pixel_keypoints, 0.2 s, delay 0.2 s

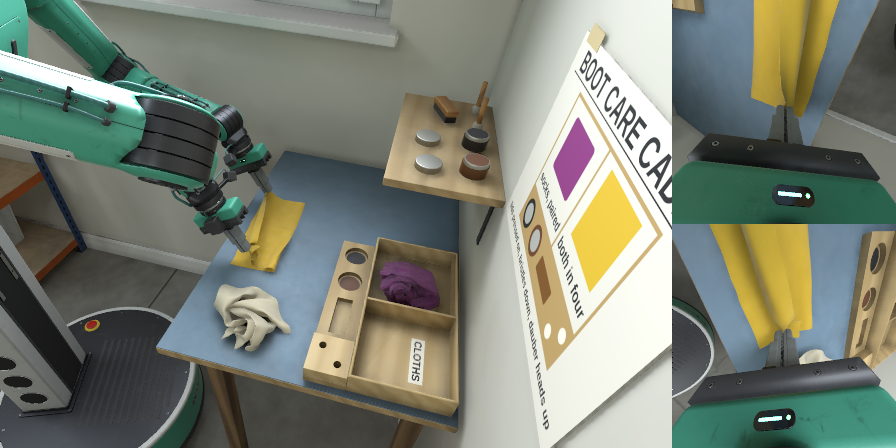R -221 53 947, 43 74 51, 88 -22 -41, 1. L -196 -102 1112, 42 75 52, -89 21 41, 2. Base. Camera 731, 7 -74 -66

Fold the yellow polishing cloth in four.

R382468489407528490412526493 L410384490430440490434439493 B500500500
